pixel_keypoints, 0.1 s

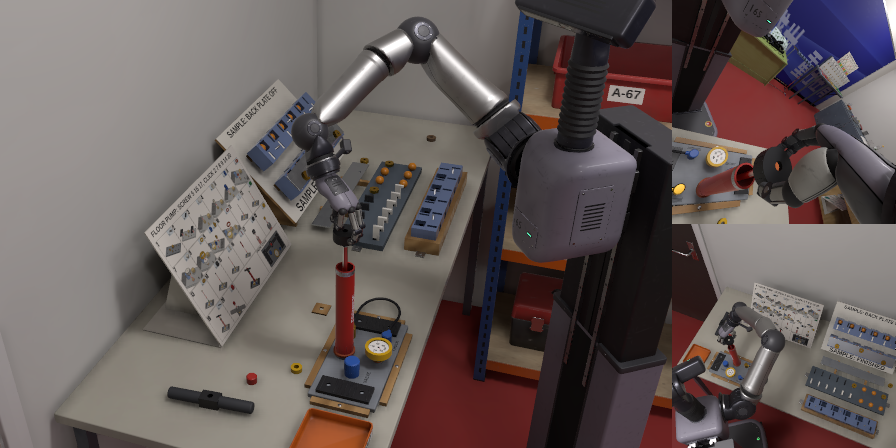R 18 15 1502, 0 85 53, 59 43 -68, 41, tips 12 11 104, 20 65 105, 6 65 105, -9 36 47. Base. Camera 1126, 0 -85 -53

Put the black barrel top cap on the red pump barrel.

R509431501502505498516521504t501509499i499495499m500496499r500500500 B500500500
